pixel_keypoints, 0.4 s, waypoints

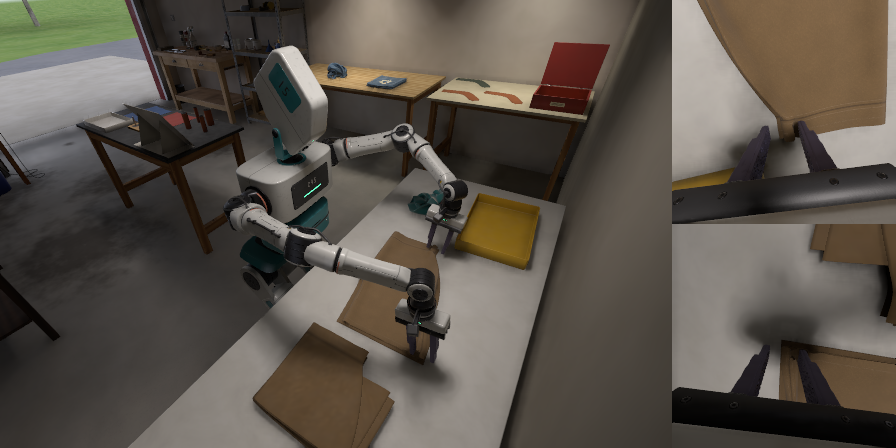R 240 355 903, 16 83 54, -82 -19 54, 47. L 380 87 1235, -4 75 66, -83 -39 40, 46. Base. Camera 872, -5 -79 -61

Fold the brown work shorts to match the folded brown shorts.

R592650500611702482588692489 L611496492598530489615539484
